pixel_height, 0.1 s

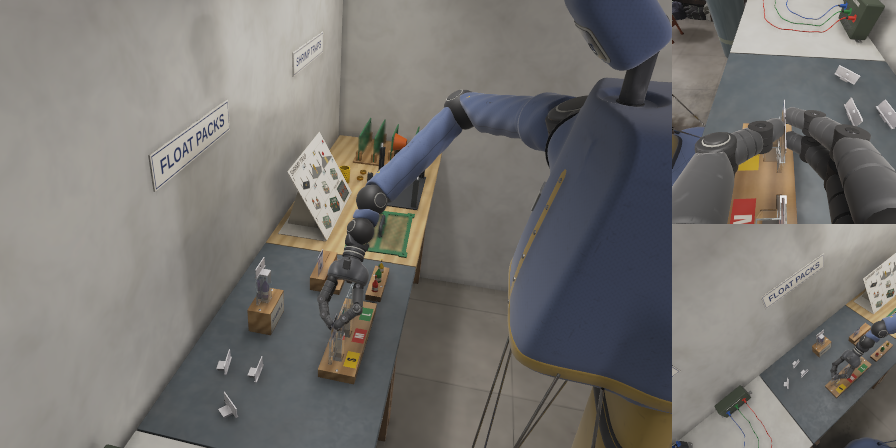R 25 961 1152, -25 63 -74, -95 -3 30, 0, tips 0 -10 176, 15 9 178, -15 9 178. Base. Camera 1103, 1 50 87, 100 -3 0

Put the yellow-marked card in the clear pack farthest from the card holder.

R333323134502500500500t500504498i500497499m500497499 B500500500
